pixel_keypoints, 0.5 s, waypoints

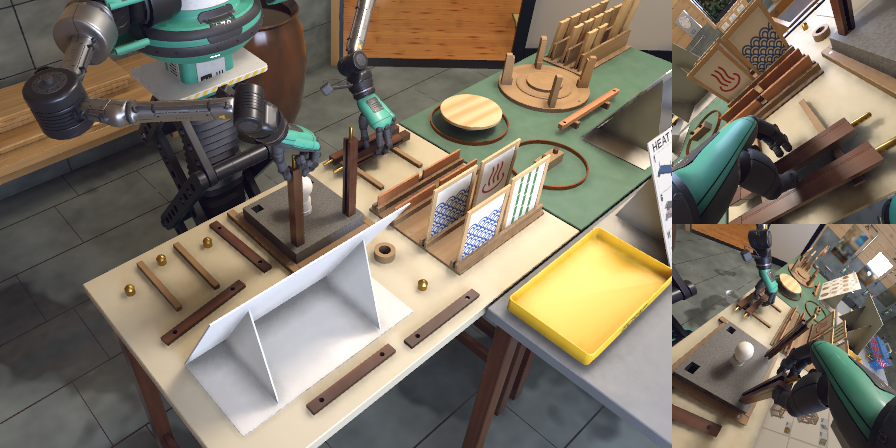R -85 -102 1215, -4 74 68, 74 -43 52, 17, tips 16 35 124, 23 67 124, 3 67 123, -10 40 67, -21 39 59. L 96 -199 1620, -1 74 68, -65 -52 56, 27, tips 15 -26 124, 24 -68 125, 6 -68 125, -10 -40 66, -22 -39 59. Base. Camera 980, 1 -74 -67

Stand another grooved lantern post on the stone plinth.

R456344500452425503460419497t501516495i500494498m501494498r500500500l500500500 L537331503530385501540394505t500490499i498505499m498505498r500500501l500501500
